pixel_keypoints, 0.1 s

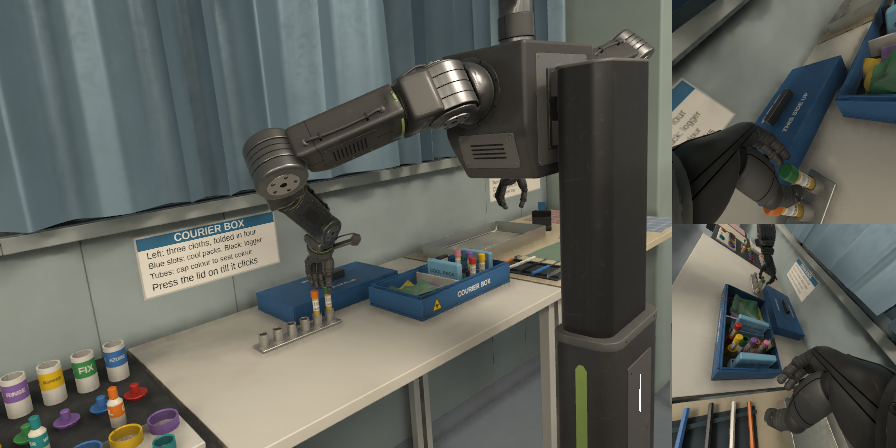R 521 -57 1457, 10 98 18, -99 9 7, 32, tips 13 17 105, 18 62 105, 4 62 105, -11 62 102, -23 63 92. L -21 156 1230, 10 98 19, 20 17 -97, 34, tips 12 -16 105, 18 -62 106, 3 -62 105, -11 -62 103, -23 -64 92. Base. Camera 473, -10 -98 -19

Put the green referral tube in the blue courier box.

R673409500686469500665471500t500500500i500500500m500500500r500500500l500500500 L485523500492598503490589497t500500500i500500500m500500500r500500500l500500500 B500500500
